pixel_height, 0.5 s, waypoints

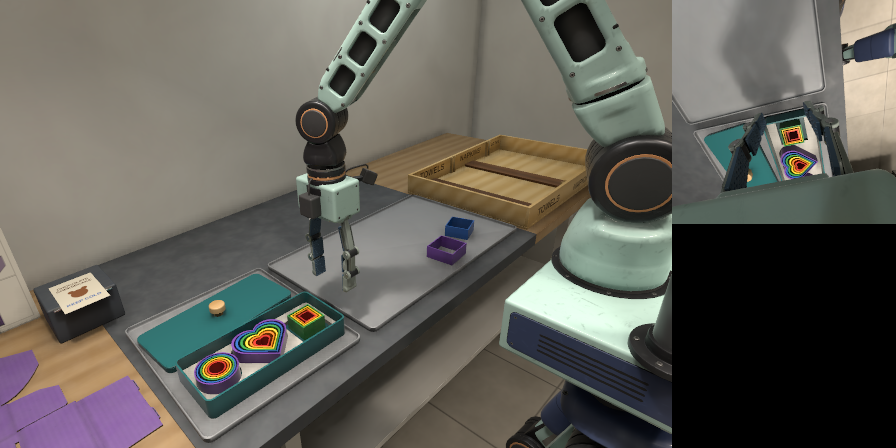R -29 441 694, 0 100 0, 69 0 -72, 68. Base. Camera 535, -2 44 90, 100 6 0

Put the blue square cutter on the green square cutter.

R402233090500485499500 B500500500
